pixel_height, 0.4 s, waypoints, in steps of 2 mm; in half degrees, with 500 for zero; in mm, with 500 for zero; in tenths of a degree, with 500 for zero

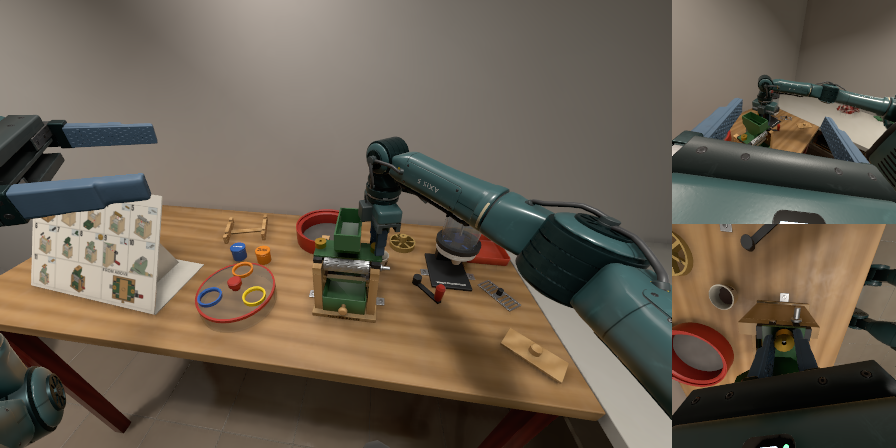R 94 365 458, 0 100 -1, 16 -1 -99, 27. L -190 82 239, 90 7 44, 43 12 -90, 110. Base. Camera 1435, 0 56 83, 100 0 0

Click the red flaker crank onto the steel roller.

R376242538500501500514
